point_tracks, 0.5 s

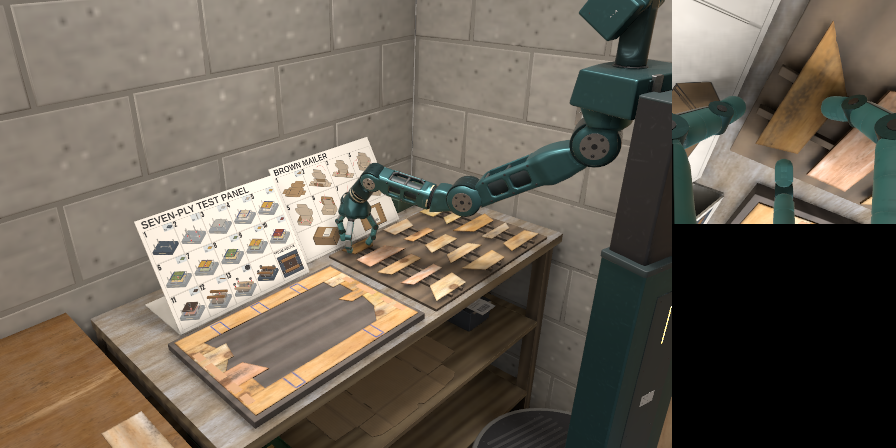R 55 55 1774, -1 90 43, 68 32 -66, 74, tips 0 -46 152, 39 22 152, -39 22 152. Base. Camera 867, -3 -90 -44
0: (354.1, 205.1, 1.723)
1: (342.4, 235.9, 1.805)
2: (363.9, 246.4, 1.744)
3: (0.000, -0.046, 0.152)
4: (0.039, 0.022, 0.152)
5: (-0.039, 0.022, 0.152)
base: (0.000, 0.000, 0.000)

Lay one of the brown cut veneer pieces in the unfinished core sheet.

0: (354.1, 205.5, 1.724)
1: (342.4, 236.3, 1.806)
2: (364.0, 246.8, 1.744)
